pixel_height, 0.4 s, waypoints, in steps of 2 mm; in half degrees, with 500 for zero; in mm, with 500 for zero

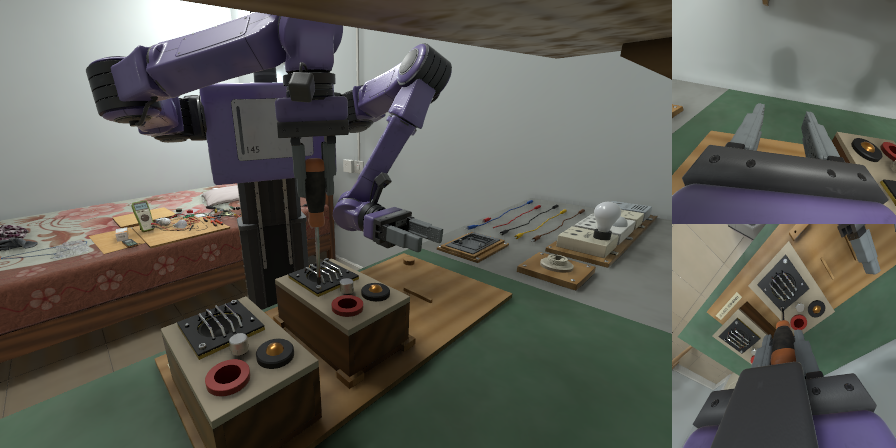R -34 106 491, 0 100 0, 99 0 15, 30. L 161 235 596, 63 6 -77, -77 0 -63, 54. Camera 1184, -1 32 95, 100 4 0

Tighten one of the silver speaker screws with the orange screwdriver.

R313190536500572500470 L425238474
